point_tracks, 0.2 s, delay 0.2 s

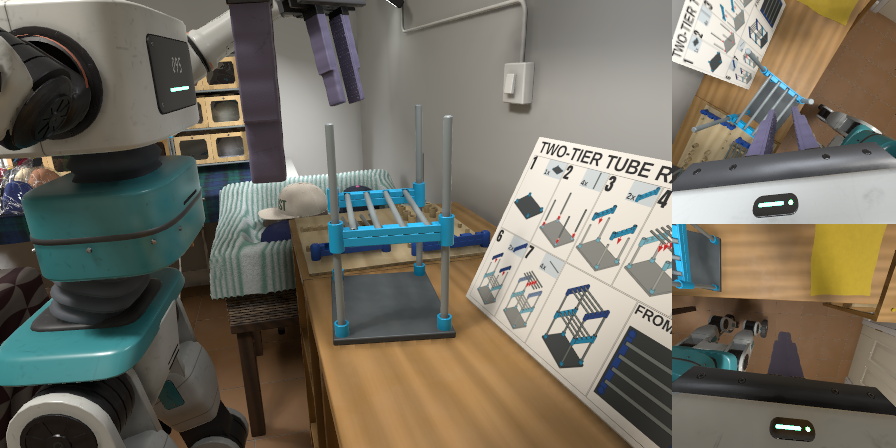R -50 -44 342, 6 95 31, 6 31 -95, 0. L 14 -184 661, 25 96 15, -67 28 -68, 30. Base. Camera 406, -6 -95 -32
0: (247.7, -16.8, 0.304)
1: (268.2, 161.4, 0.351)
2: (266.1, 166.5, 0.332)
10: (323.7, 7.2, 0.643)
11: (332.9, 95.4, 0.643)
12: (355.9, 92.2, 0.678)
base: (0.000, 0.000, 0.000)

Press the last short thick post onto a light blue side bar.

0: (247.5, -16.7, 0.304)
1: (268.1, 161.4, 0.351)
2: (265.9, 166.6, 0.332)
10: (344.6, 30.3, 0.730)
11: (358.1, 108.0, 0.737)
12: (371.4, 103.7, 0.777)
